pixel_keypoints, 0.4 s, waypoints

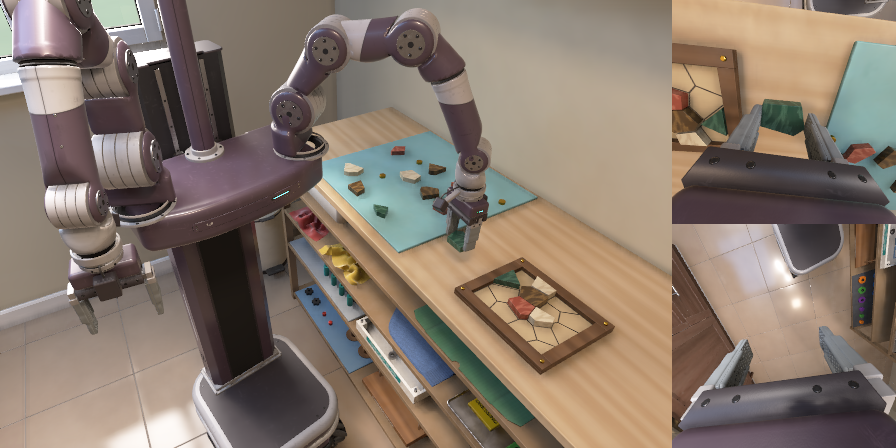R -351 150 772, 3 80 61, 92 -25 29, 94. L 300 31 1109, 3 79 61, -40 -55 73, 60. Base. Camera 1645, -2 -80 -60

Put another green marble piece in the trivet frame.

R267552500 L668512399647561405669592404 B500500500
